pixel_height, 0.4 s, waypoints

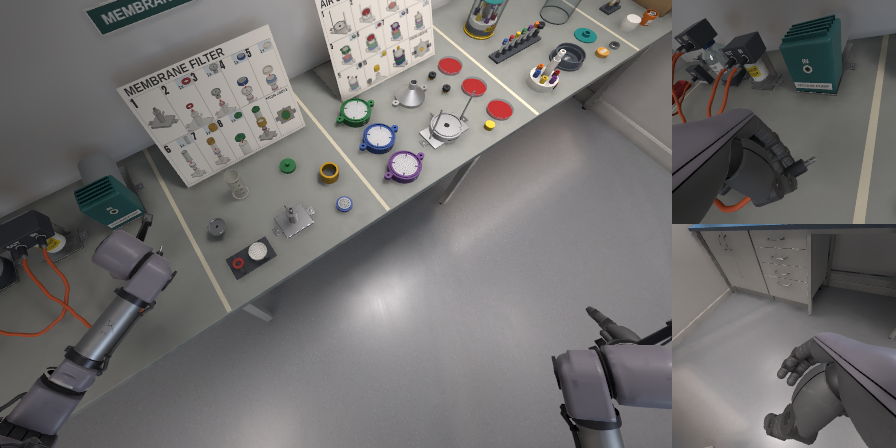R 511 620 58, 14 71 69, 71 41 -57, 45, tips 15 17 124, 23 77 126, 5 77 125, -11 40 66, -27 38 59. L -457 754 222, 19 97 12, 98 -18 -11, 8, tips 14 -34 124, 21 -58 126, 5 -56 125, -12 -42 56, -28 -40 51. Base. Camera 827, 0 92 39, 100 0 0

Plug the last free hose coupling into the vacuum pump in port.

R602322207500500500499t500499500i500500500m500501500r500500500l500500500 L141253077500470489492t504468486i498519493m500513493r500500500l500500500 B500500500
